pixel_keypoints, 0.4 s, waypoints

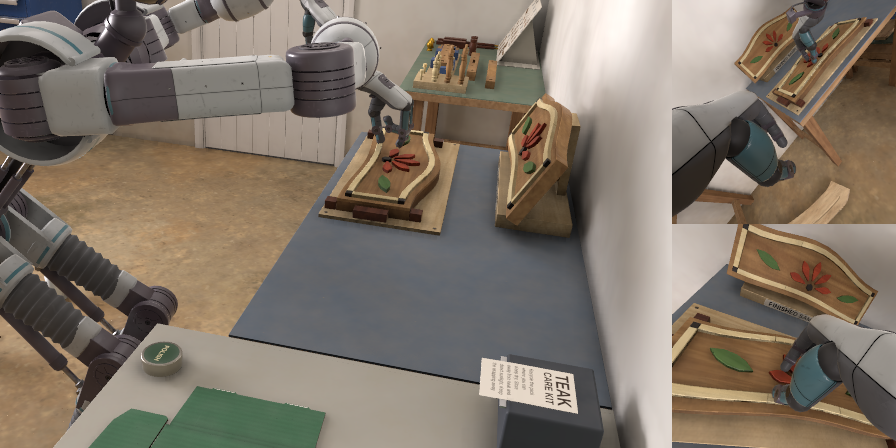R 131 -207 1662, -1 85 52, 89 25 -38, 14, tips 22 34 153, 23 82 155, 9 55 93. L -46 -478 1960, -5 90 44, -79 -31 53, 13, tips 21 -34 153, 23 -81 155, 9 -54 93. Camera 609, 6 -90 -44

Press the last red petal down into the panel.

R551306504540374505555379503t500500500i500500500 L485184500t500500500i500500500m500500500
